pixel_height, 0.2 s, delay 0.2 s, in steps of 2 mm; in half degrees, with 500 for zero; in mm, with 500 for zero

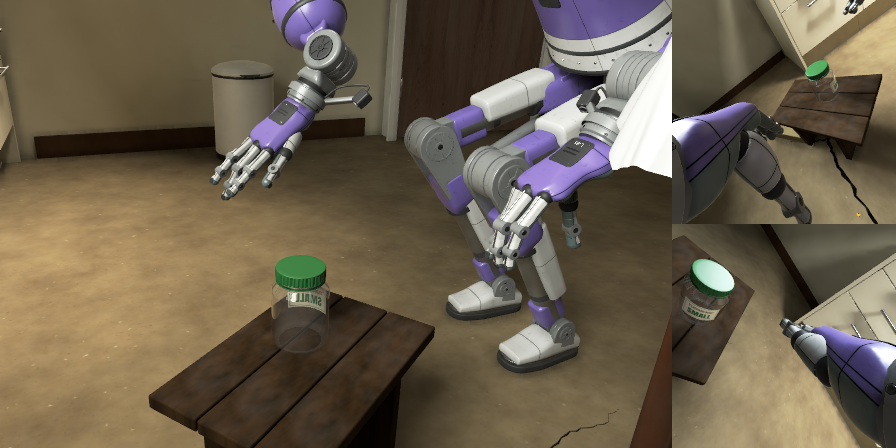R -89 319 888, -11 98 18, -71 5 -71, 22, tips 57 103 75, 27 145 96, 4 137 116, -17 144 97. L 253 293 628, 0 100 0, 93 0 37, 96, tips 15 12 123, 21 -106 124, 4 -106 125, -13 -107 122. Camera 715, 1 40 92, 100 -3 0

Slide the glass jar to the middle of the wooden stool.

R293208176522455507501t500501499i500500501m500500500r500500500
